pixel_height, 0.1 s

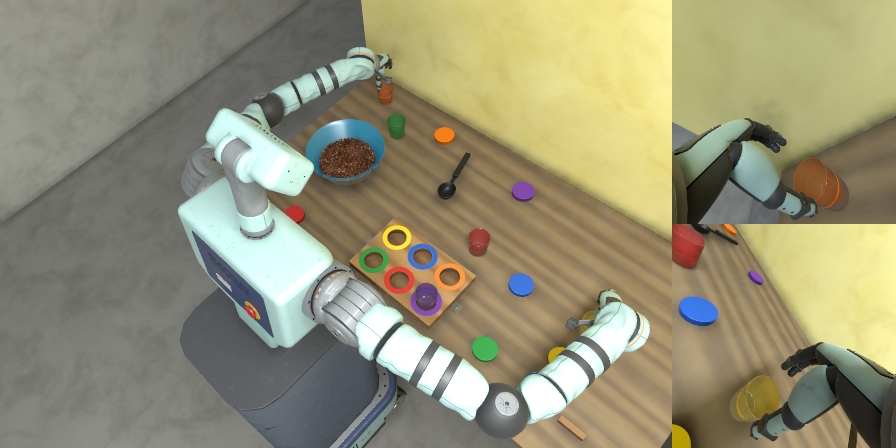R 419 1199 487, 0 100 0, 41 0 91, 69, tips 13 -2 105, 18 80 105, 4 81 105. L -12 1193 1297, 6 99 16, -39 17 -91, 70, tips 12 2 104, 18 -80 105, 3 -81 105. Base. Camera 1292, -11 83 54, 99 13 0

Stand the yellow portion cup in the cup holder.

R595319076500500500497t500502500i500498500m500499500 L383076099500500500499t500500500i500500500m500500500 B500500500
